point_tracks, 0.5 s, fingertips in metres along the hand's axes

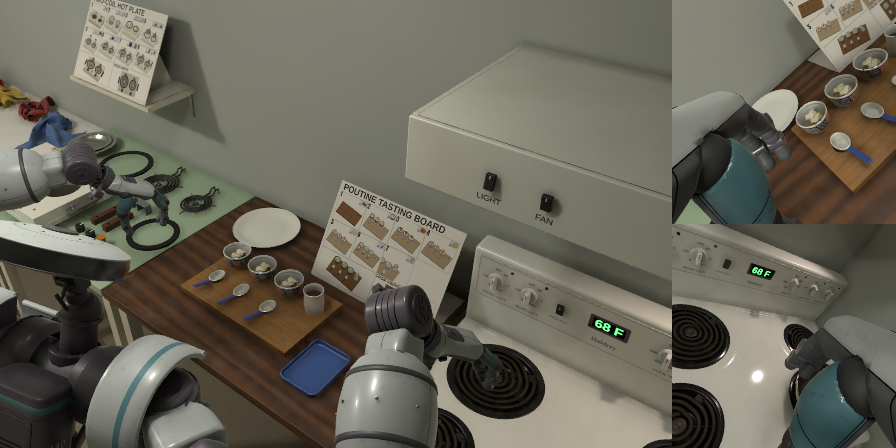R 207 293 1172, 1 82 58, 97 -15 20, 119, tips 21 -14 152, 30 130 154, 6 130 155. L -525 0 1758, 2 81 58, -82 35 -46, 70, tips 22 -12 154, 33 -103 155, 9 -103 154. Camera 1248, -1 -81 -58
0: (454.2, 335.6, 1.103)
1: (412.0, 390.0, 1.158)
2: (482.5, 374.8, 1.186)
3 thumb: (0.021, -0.014, 0.152)
4 index: (0.030, 0.130, 0.154)
5 middle: (0.006, 0.130, 0.155)
10: (135.6, 186.1, 1.688)
11: (128.7, 228.8, 1.737)
12: (159.9, 217.4, 1.778)
13 thumb: (0.022, -0.012, 0.154)
14 index: (0.033, -0.103, 0.155)
15 middle: (0.009, -0.103, 0.154)

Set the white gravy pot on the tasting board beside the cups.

0: (454.3, 335.6, 1.103)
1: (412.2, 390.1, 1.158)
2: (482.7, 374.9, 1.186)
10: (91.7, 174.0, 1.702)
11: (85.6, 216.7, 1.750)
12: (117.8, 205.9, 1.792)
13 thumb: (0.022, -0.011, 0.154)
